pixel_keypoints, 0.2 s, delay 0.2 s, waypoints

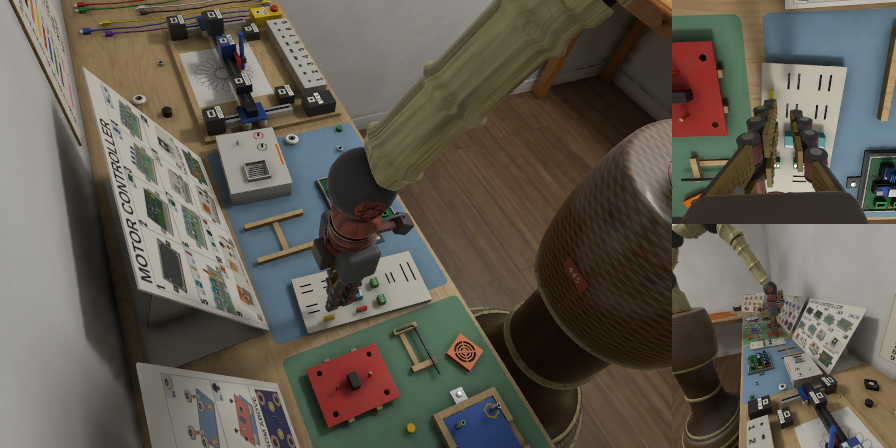R 1 113 759, -11 58 81, -40 -77 49, 14. Base. Camera 755, 10 -58 -81

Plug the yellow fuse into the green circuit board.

R504575509499642507492615508 B500500500
